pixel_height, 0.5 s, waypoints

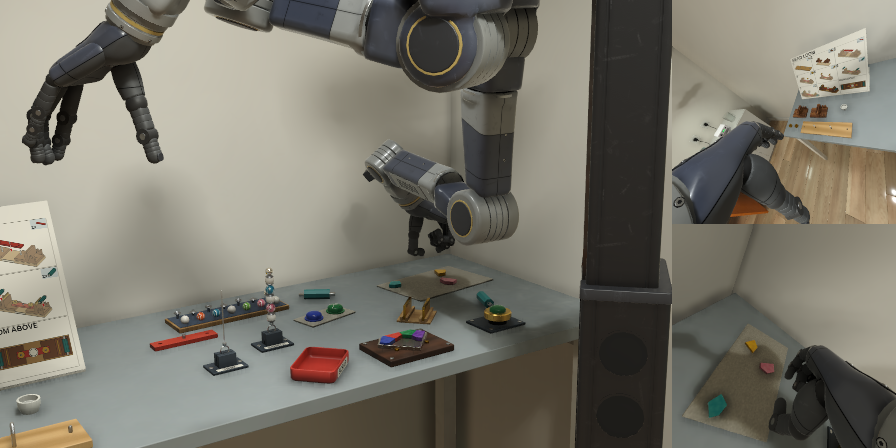R 180 509 1796, 0 100 0, 86 0 51, 17, tips 17 24 107, 17 69 108, 7 44 74, -10 40 66, -21 39 59. L -249 146 953, 0 100 0, 96 0 -27, 96, tips 15 12 123, 21 -106 124, 4 -106 125, -13 -107 122, -28 -104 102. Base. Camera 586, -1 24 97, 100 3 0

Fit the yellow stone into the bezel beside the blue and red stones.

R440262030500558499499t500500500i500500500m500500500r500500500l499501500 L102150440 B500500500
